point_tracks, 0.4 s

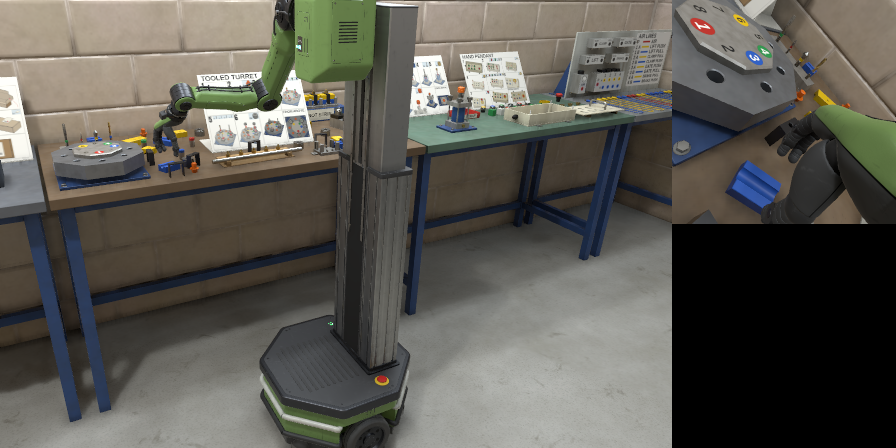R -564 -248 1842, 3 87 49, -79 -28 54, 56, tips 14 11 125, 24 82 126, 6 82 125, -10 41 66. Base. Camera 1472, 3 -91 -41
0: (161.0, 115.0, 1.783)
1: (174.8, 151.8, 1.821)
2: (160.6, 147.2, 1.862)
3: (0.014, 0.011, 0.125)
4: (0.024, 0.082, 0.126)
5: (0.006, 0.082, 0.125)
6: (-0.010, 0.041, 0.066)
base: (0.000, 0.000, 0.000)

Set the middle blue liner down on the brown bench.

0: (163.0, 124.2, 1.801)
1: (174.4, 161.0, 1.834)
2: (161.2, 156.7, 1.872)
3: (0.015, 0.015, 0.125)
4: (0.024, 0.079, 0.126)
5: (0.006, 0.079, 0.125)
